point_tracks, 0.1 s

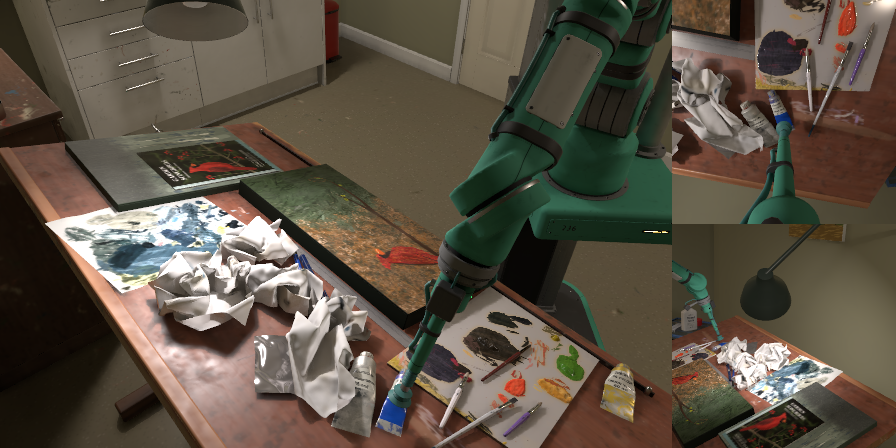R 85 233 709, -30 85 42, 84 45 -30, 0. Camera 1533, -1 -77 -64
0: (432.8, 328.2, 0.658)
1: (392.0, 393.4, 0.712)
2: (405.2, 401.6, 0.706)

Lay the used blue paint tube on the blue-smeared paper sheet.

0: (425.3, 343.0, 0.651)
1: (389.0, 399.8, 0.719)
2: (401.9, 408.0, 0.713)
